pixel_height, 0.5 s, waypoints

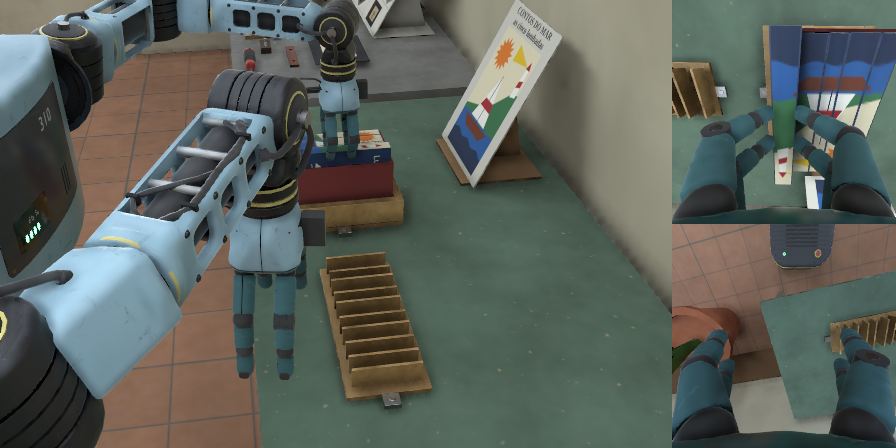R -69 482 572, 0 100 0, 6 0 100, 112, tips 19 -66 131, 19 66 131, -19 66 131, -19 -66 131. L -3 610 1183, 0 100 -1, -14 1 99, 17, tips 19 17 129, 19 -17 130, -19 -17 130, -19 17 130. Base. Camera 764, -1 55 84, 100 2 0

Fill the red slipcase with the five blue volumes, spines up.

R273317283500500500500 L338150147500500500486t500494498i500512496m500512496r500489496 B500500500
